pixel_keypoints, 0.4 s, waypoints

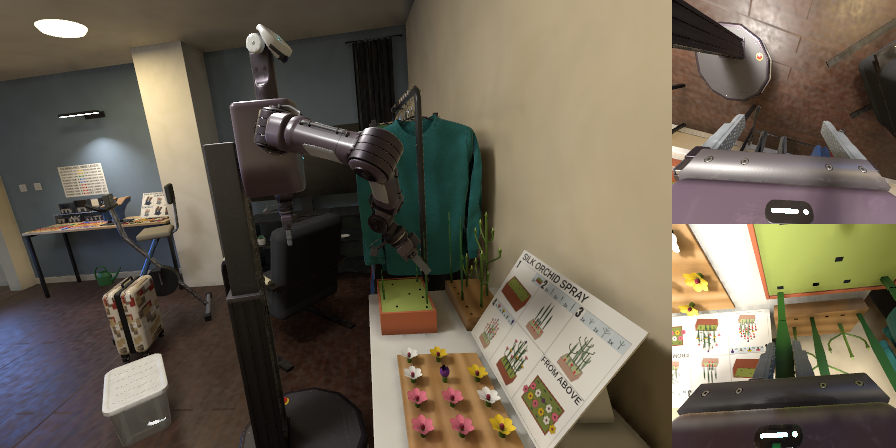R 279 137 1020, 68 72 13, 8 -25 97, 24. L -213 71 1507, 10 97 23, -14 -22 97, 110. Base. Camera 614, -10 -97 -24

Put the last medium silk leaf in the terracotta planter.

R563528503588571514587567492 L450484500453516500453527500 B500500500
